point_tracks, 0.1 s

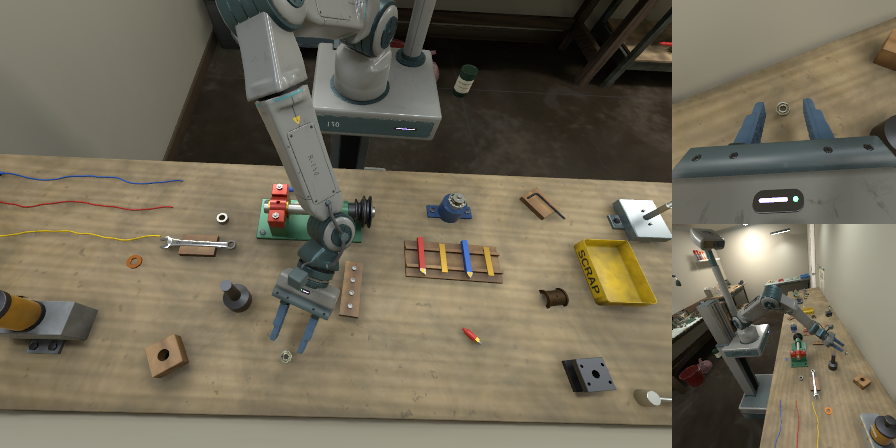R -88 216 569, -35 93 12, -92 -37 15, 46. Camera 658, 4 -48 -88
0: (310.3, 280.0, 0.555)
1: (304.1, 345.5, 0.564)
2: (272.6, 330.5, 0.574)

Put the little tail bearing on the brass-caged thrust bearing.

0: (310.3, 281.5, 0.556)
1: (304.2, 346.8, 0.566)
2: (272.8, 331.8, 0.575)
